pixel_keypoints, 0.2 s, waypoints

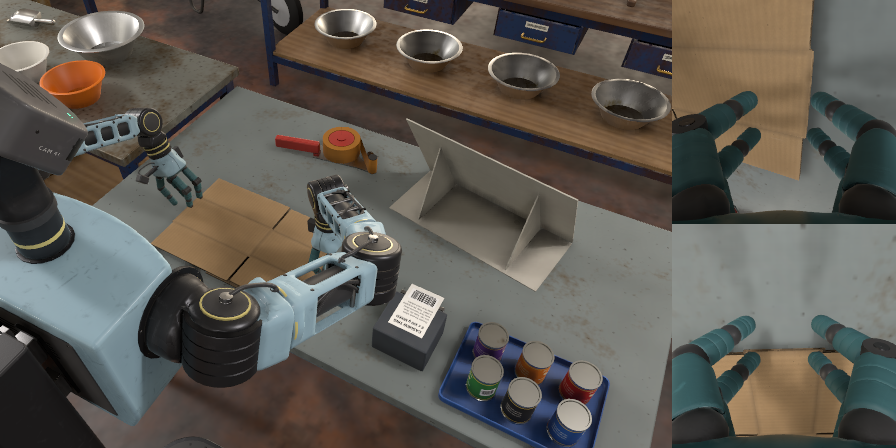R -9 93 1295, 4 70 71, -51 63 -59, 45, tips 19 -31 131, 19 31 131, -19 31 131, -19 -31 131. L -383 -68 1439, 31 77 56, -80 -11 59, 43, tips 19 30 131, 19 -30 131, -19 -30 131, -19 30 131. Base. Camera 1839, -1 -68 -73

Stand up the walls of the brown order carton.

R492520519502556519487587517t500500500i500500500m500500500r500500500 L332415517344470518362474515t500500499i500499501m500499501r500500500 B500500500
